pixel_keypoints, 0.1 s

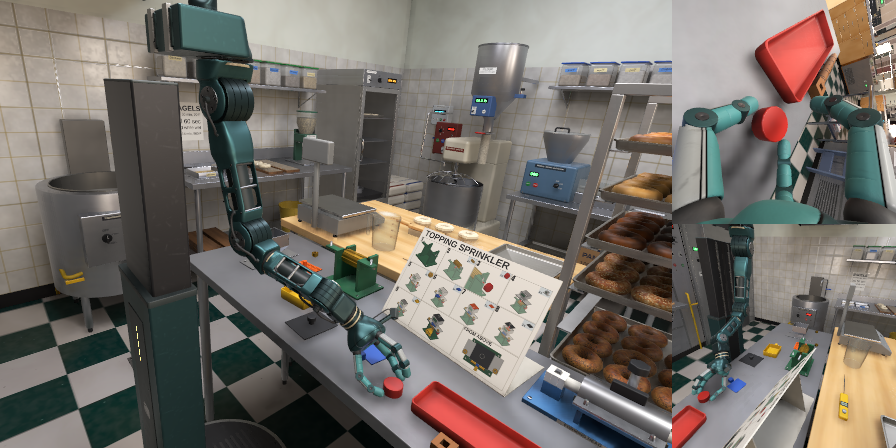R 132 351 843, 54 74 -41, -43 -17 -89, 69, tips 0 -43 153, 37 22 153, -37 21 153. Base. Camera 634, 6 -95 -32

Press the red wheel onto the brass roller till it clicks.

R528667499564728503552742496t500500500i500500500m500500500 B500500500
